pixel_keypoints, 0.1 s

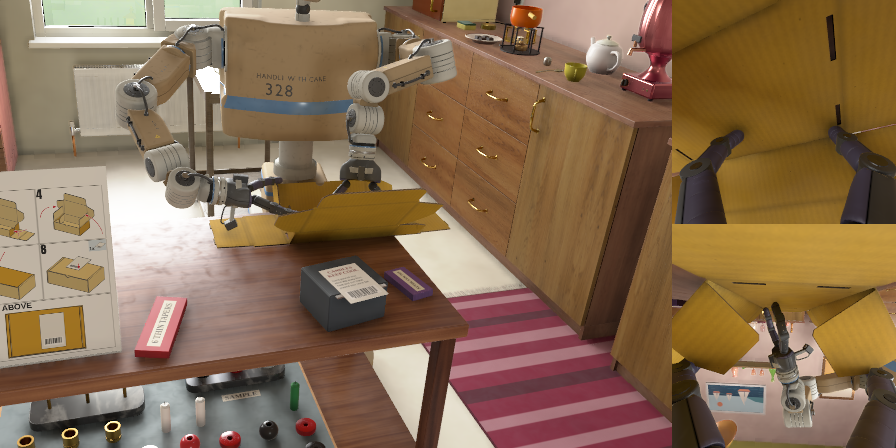R -99 -59 1497, 94 7 35, -28 -44 85, 126, tips 0 -94 132, 0 94 134. L 46 0 1538, -8 99 15, 100 7 2, 98, tips 0 60 146, 0 -55 146. Base. Camera 1497, 6 -89 -44

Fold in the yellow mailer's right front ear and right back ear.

R400454500460482500446441500t500508505i500484509 L524425503543507503494501504t500498501i500498501 B500500500
